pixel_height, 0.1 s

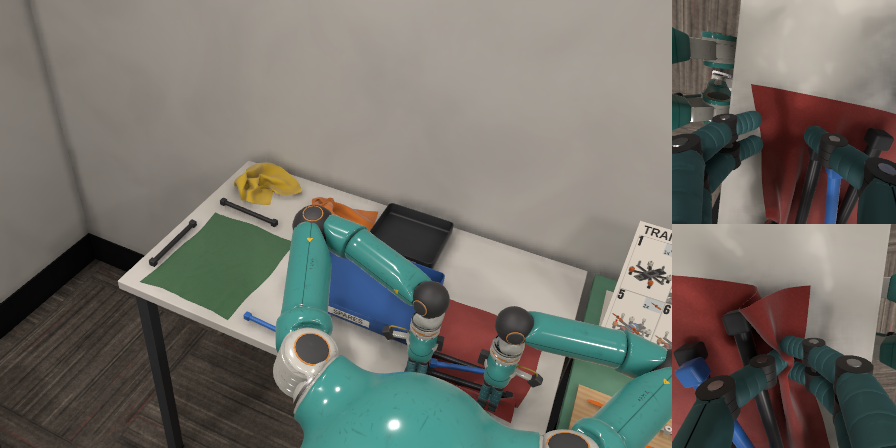R 382 1145 821, 0 100 0, -47 0 -88, 0, tips 0 -4 146, 12 5 147, -12 7 147. L 226 1129 868, 0 100 0, 27 -1 96, 34, tips 0 26 145, 12 -26 146, -12 -25 146. Base. Camera 1163, 3 64 77, 100 -5 0

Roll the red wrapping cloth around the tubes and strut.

R489399016500500500500t500527483i500479488m500477488 L413376026500497500494t500496499i500503500m500503499 B500500500
